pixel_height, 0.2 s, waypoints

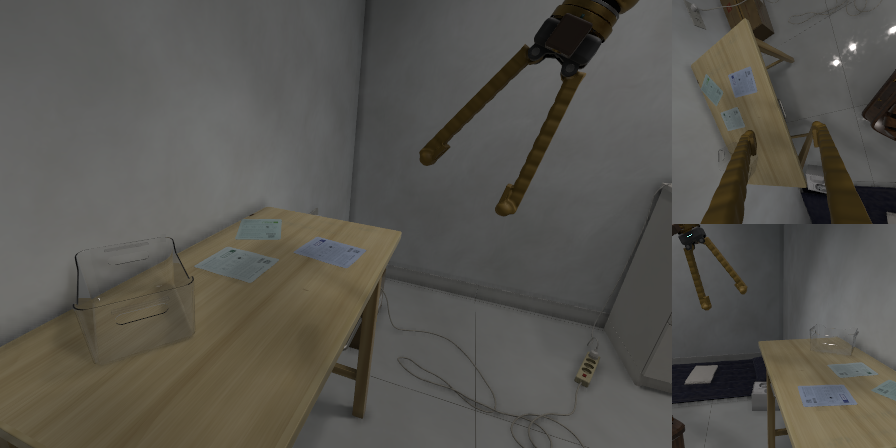R 206 117 509, -38 91 14, 77 40 -50, 113. Camera 395, 2 37 93, 100 -6 0

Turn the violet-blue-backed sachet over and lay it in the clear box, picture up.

R438184255464566521490
